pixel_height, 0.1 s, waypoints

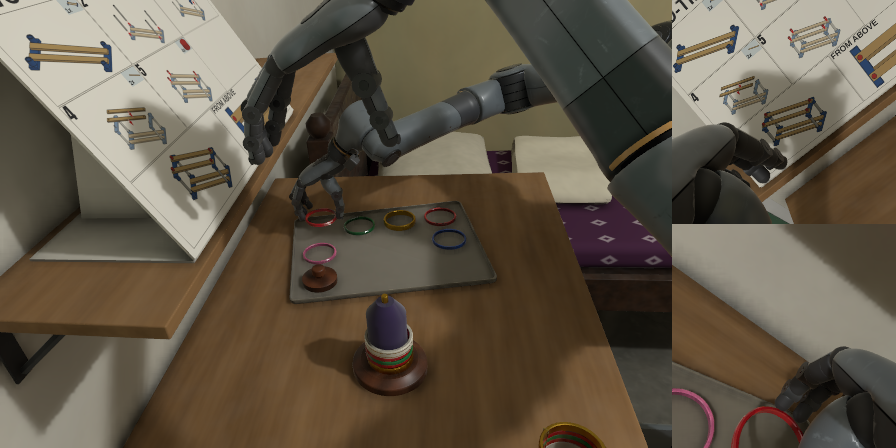R -96 556 952, -1 100 -1, -97 0 24, 66, tips 17 4 124, 27 86 124, 6 88 125, -16 81 121. L -29 185 460, 0 100 0, 99 0 -17, 96, tips 17 13 122, 29 -106 123, 6 -107 125, -18 -107 121. Camera 617, -6 53 85, 99 11 0

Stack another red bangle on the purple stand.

R321210076501499500485t500502500i500497500m500500500r500501500 L326135432
